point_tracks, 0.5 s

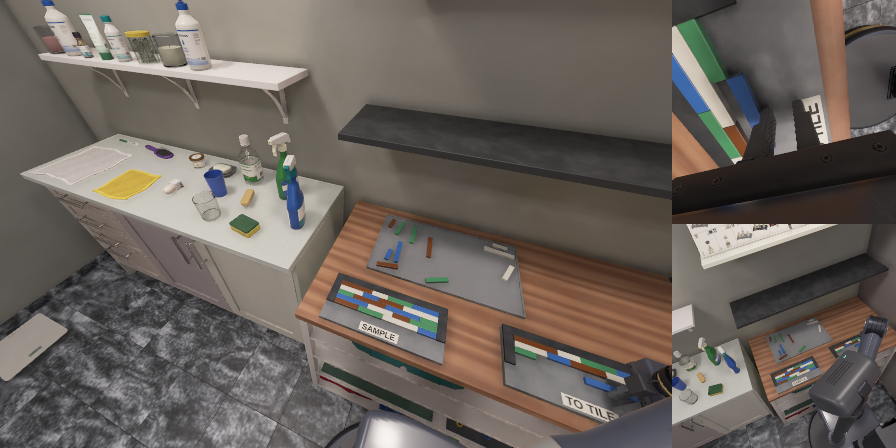R 639 404 566, -6 71 70, -37 64 -68, 22. Base. Camera 1535, 0 -73 -68
0: (671.6, 389.3, 0.482)
1: (614.7, 392.1, 0.580)
2: (621.9, 412.9, 0.552)
base: (0.000, 0.000, 0.000)

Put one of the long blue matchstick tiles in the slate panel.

0: (666.0, 379.3, 0.496)
1: (611.4, 383.9, 0.595)
2: (618.3, 403.7, 0.566)
